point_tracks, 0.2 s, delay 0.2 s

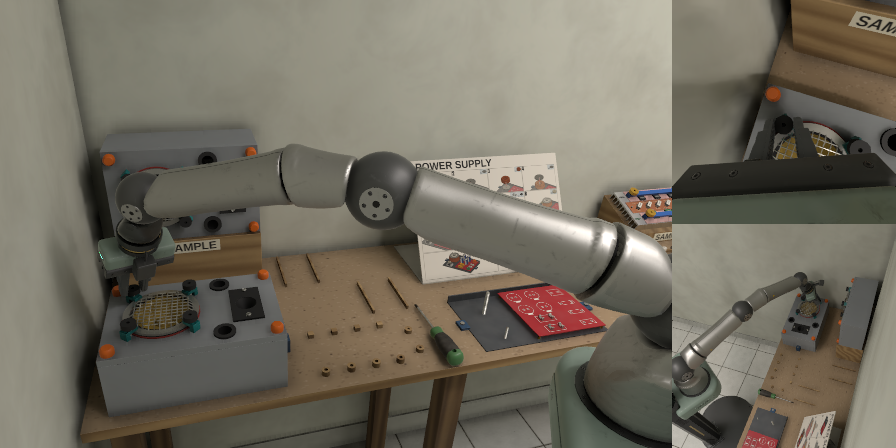R -362 110 889, -34 67 66, 78 -19 59, 23. Base. Camera 670, 4 -89 -45
0: (137.3, 241.7, 0.809)
1: (119.8, 288.2, 0.876)
2: (144.7, 281.7, 0.902)
base: (0.000, 0.000, 0.000)

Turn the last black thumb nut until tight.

0: (137.5, 242.3, 0.810)
1: (120.8, 292.2, 0.873)
2: (143.8, 278.4, 0.907)
